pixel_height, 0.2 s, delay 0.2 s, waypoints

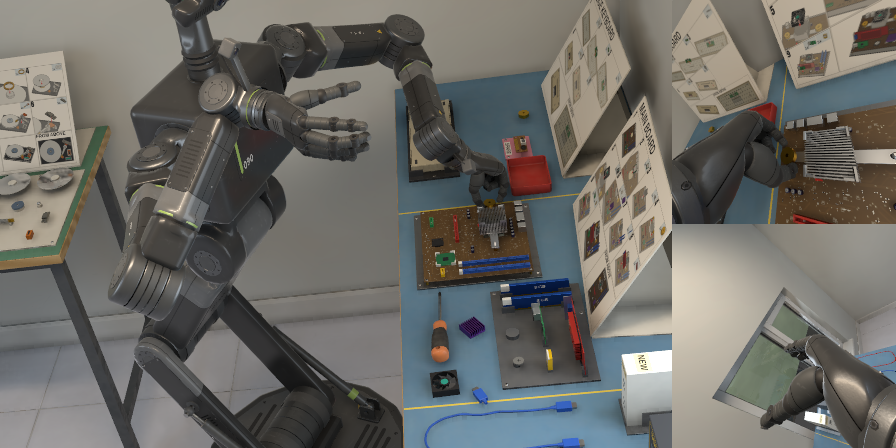R -97 783 1345, 100 -1 6, 6 5 -100, 96, tips 15 -12 123, 21 106 124, 4 106 125, -13 107 122, -28 104 102. L 117 1388 1907, 1 100 -2, -91 0 -42, 17, tips 15 -24 125, 15 -70 126, 6 -43 73, -10 -41 64, -21 -39 57. Base. Camera 1435, -10 59 80, 99 16 0

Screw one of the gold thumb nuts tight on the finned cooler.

R355107652500500500500 L489200046502438502491t500494500i500506500m500500501r500501502l500500503 B500500500
